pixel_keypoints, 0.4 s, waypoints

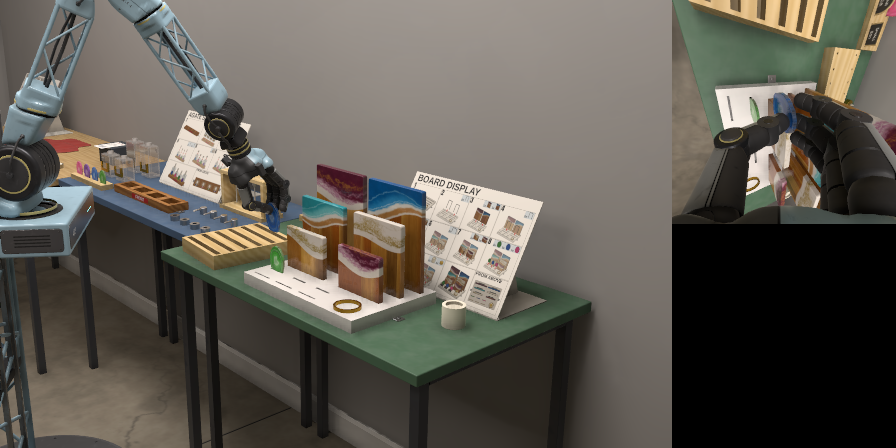R -177 -44 2268, 36 77 53, 68 -60 42, 0, tips 0 -4 172, 30 21 178, 0 19 179, -30 21 178. Base. Camera 812, 0 -96 -29

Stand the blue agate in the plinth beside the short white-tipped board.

R416440464433498466436494465t500510496i500500500m500487495r500500500 B500500500
